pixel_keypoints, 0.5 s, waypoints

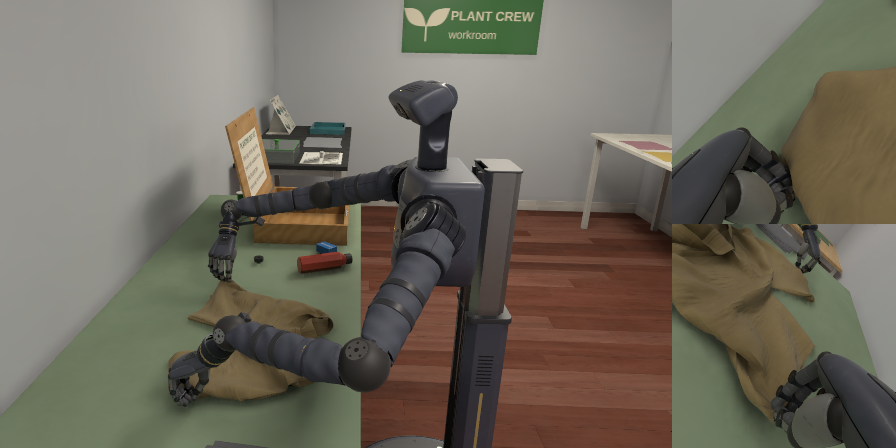R -348 172 1733, -2 96 28, -12 28 -95, 0, tips 15 47 121, 22 56 125, 4 54 124, -13 51 121, -28 52 109. L -325 386 1212, -7 94 35, 96 16 -24, 0, tips 14 -43 122, 19 -54 126, 4 -48 123, -12 -48 122, -28 -50 109. Base. Camera 1588, 2 -94 -33

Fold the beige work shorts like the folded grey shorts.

R391525500t502514493i498487494m500495498r500500500l500500500 L347676478352747478345743480t504481492i500517493m501504498r500499500l500499500 B500500500
